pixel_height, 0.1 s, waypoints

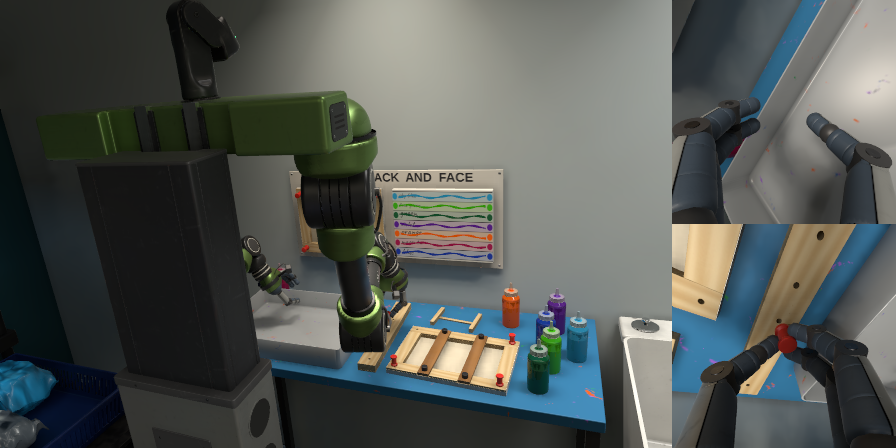R 86 739 1390, -16 98 15, -98 -14 -13, 3, tips 0 -11 145, 12 12 147, -12 6 146. L -207 718 1555, 52 64 56, 14 59 -80, 46, tips 0 32 145, 12 -31 147, -12 -31 147. Base. Camera 805, -3 30 95, 100 10 0

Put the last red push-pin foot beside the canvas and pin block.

R405307086499519503497t500503499i500495498m500500500 L294290087500500500499t500500500i500500499m500500499 B500500500
